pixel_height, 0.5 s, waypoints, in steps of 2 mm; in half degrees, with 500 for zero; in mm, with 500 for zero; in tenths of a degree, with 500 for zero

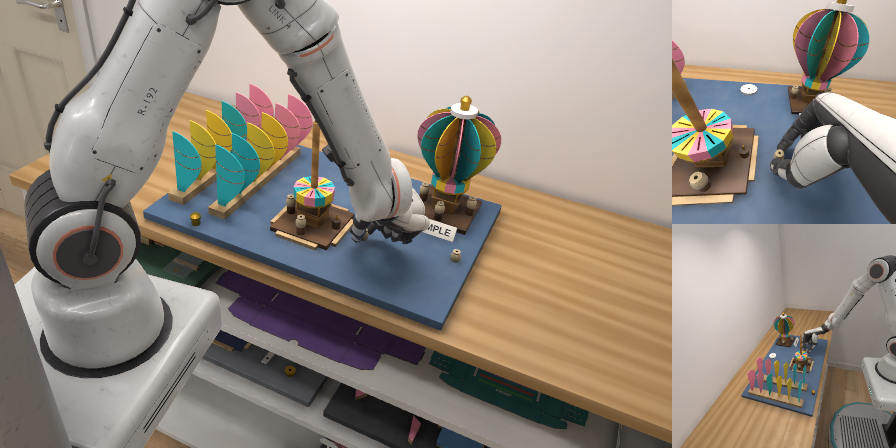R 95 702 940, -31 89 33, 73 0 68, 3, tips 22 47 176, 22 82 178, 9 62 97, -14 57 86, -30 56 77. Base. Camera 1613, 3 59 81, 100 -5 0

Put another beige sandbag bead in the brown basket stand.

R365226459499500501497t501510497i502491497m500500494r500501494l499502495 B500500500
